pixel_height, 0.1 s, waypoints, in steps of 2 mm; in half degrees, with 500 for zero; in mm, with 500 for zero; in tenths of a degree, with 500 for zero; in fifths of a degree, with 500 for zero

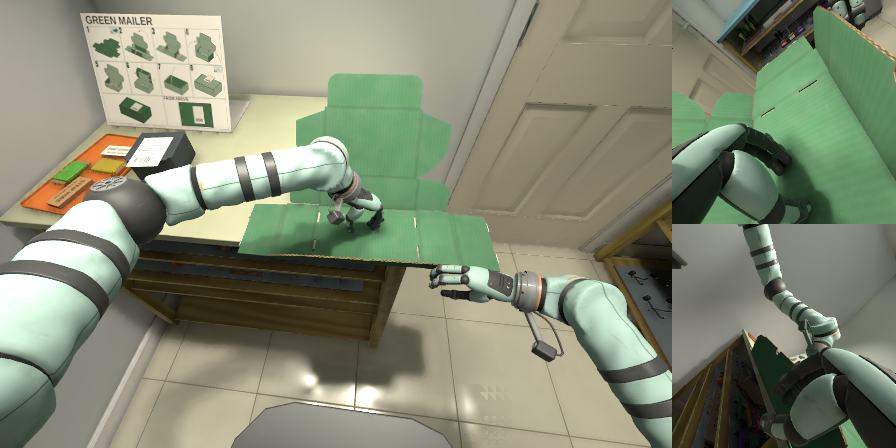R 183 481 222, -58 77 25, -71 -64 31, 20, tips 13 23 104, 18 55 105, 3 56 105. L 47 491 373, -13 99 -5, -94 -14 -32, 37, tips 13 -15 104, 18 -66 105, 3 -63 106. Base. Head 7 43. Camera 1329, -2 79 61, 100 2 0

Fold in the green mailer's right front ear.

R460285424502496504501t500500500i500500500m500500500 L360229414499500502508t500499500i501488500m500496501 B500499500
